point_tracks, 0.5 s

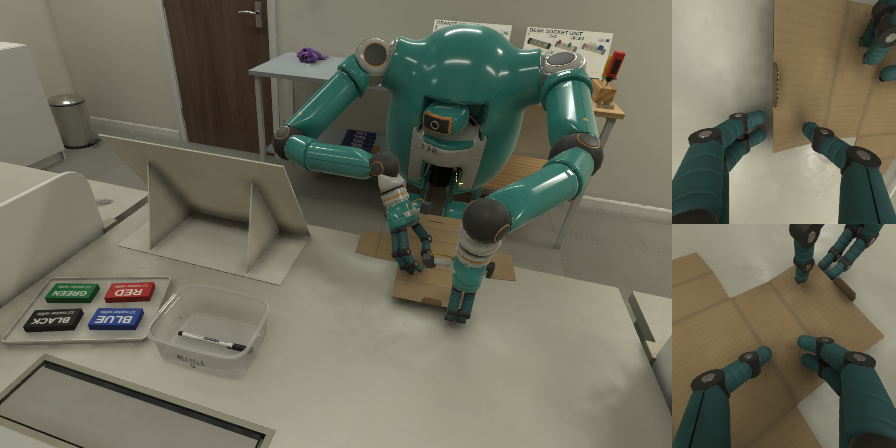R 193 89 913, 36 93 0, -70 27 -66, 29, tips 0 -22 144, 12 22 146, -12 26 146. L 241 158 808, 1 70 72, 25 -70 67, 40, tips 0 29 146, 12 -28 147, -12 -28 147. Base. Camera 1345, 4 -83 -56
0: (400.7, 213.0, 0.913)
1: (425.5, 258.7, 0.929)
2: (413.4, 265.8, 0.896)
3: (0.000, -0.022, 0.144)
4: (0.012, 0.022, 0.146)
5: (-0.012, 0.026, 0.146)
10: (468.1, 264.1, 0.722)
11: (455.0, 289.1, 0.828)
12: (453.6, 313.8, 0.788)
13: (0.000, 0.029, 0.146)
14: (0.012, -0.028, 0.147)
15: (-0.012, -0.028, 0.147)
base: (0.000, 0.000, 0.000)

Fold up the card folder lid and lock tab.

0: (400.6, 213.5, 0.915)
1: (426.7, 258.2, 0.934)
2: (412.0, 267.0, 0.895)
3: (0.000, -0.029, 0.146)
4: (0.012, 0.028, 0.147)
5: (-0.012, 0.028, 0.147)
10: (469.1, 247.9, 0.749)
11: (456.0, 276.6, 0.852)
12: (455.0, 299.0, 0.810)
